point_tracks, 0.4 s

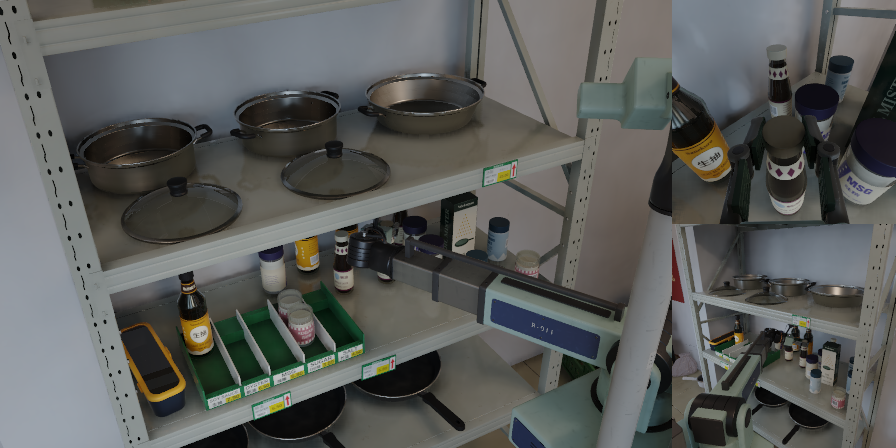R 138 8 1753, 33 -24 91, 94 13 -31, 35. Base. Camera 1075, -5 -86 -51
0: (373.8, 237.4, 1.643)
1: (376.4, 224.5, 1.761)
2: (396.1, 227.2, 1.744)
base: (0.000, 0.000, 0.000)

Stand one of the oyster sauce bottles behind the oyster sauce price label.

0: (373.3, 232.0, 1.633)
1: (382.0, 220.3, 1.746)
2: (389.4, 221.3, 1.740)
